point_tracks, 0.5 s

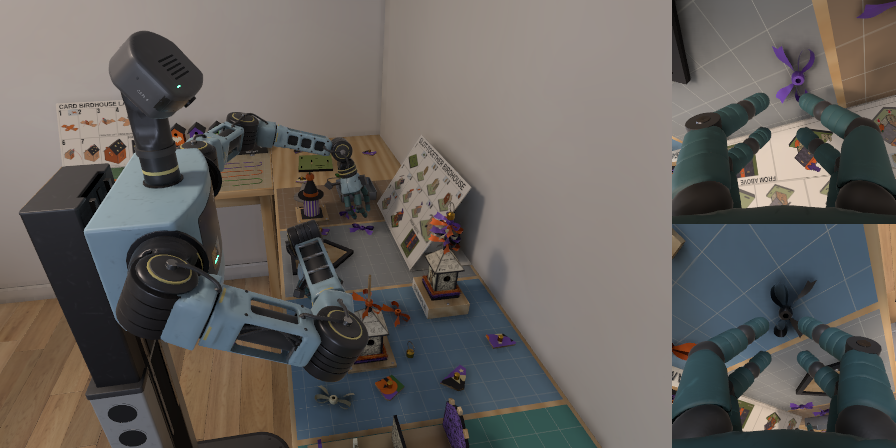R -35 177 1110, 15 67 73, -90 -21 37, 25, tips 19 -21 131, 19 20 131, -19 21 131, -19 -21 131. L 83 -42 1428, 31 86 40, 30 -49 82, 25, tips 19 21 131, 19 -21 131, -19 -20 131, -19 20 131. Base. Camera 1636, -1 -86 -52
0: (312.6, 264.1, 1.022)
1: (329.0, 294.3, 1.101)
2: (313.6, 289.6, 1.118)
3: (0.019, -0.021, 0.131)
4: (0.019, 0.020, 0.131)
5: (-0.019, 0.021, 0.131)
6: (-0.019, -0.021, 0.131)
10: (349.2, 177.6, 1.380)
11: (361.7, 207.3, 1.447)
12: (358.3, 213.6, 1.410)
13: (0.019, 0.021, 0.131)
14: (0.019, -0.021, 0.131)
15: (-0.019, -0.020, 0.131)
16: (-0.019, 0.020, 0.131)
base: (0.000, 0.000, 0.000)

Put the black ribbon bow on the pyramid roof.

0: (312.6, 264.0, 1.022)
1: (329.0, 294.3, 1.101)
2: (313.5, 289.5, 1.118)
3: (0.019, -0.020, 0.131)
5: (-0.019, 0.020, 0.131)
6: (-0.019, -0.020, 0.131)
10: (350.5, 180.5, 1.405)
11: (363.0, 209.2, 1.473)
12: (359.7, 215.7, 1.436)
16: (-0.019, 0.021, 0.131)
